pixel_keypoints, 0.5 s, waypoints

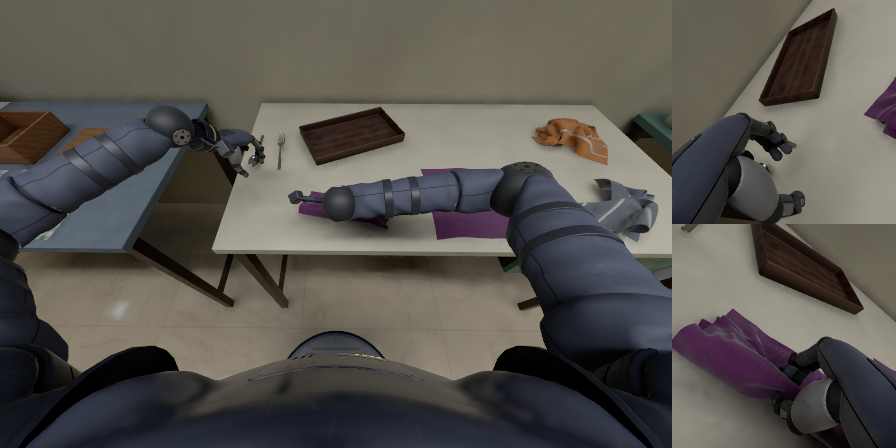R 13 -31 667, 1 51 86, 18 -85 50, 2, tips 16 42 121, 23 58 124, 6 59 123, -10 40 59, -21 40 54. L -234 -162 624, 4 47 88, -49 78 -40, 44, tips 15 -18 124, 23 -76 125, 6 -76 125, -10 -40 66, -22 -39 59. Base. Head 0 57. Camera 1401, 0 -54 -84

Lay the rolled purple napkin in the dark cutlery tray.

R504445499503486502504481496t501516493i499489496m500490496r499502497l500501497 L397358500409422503422402498t500500500i500500500m500500500r500500500l500500500 B500500500
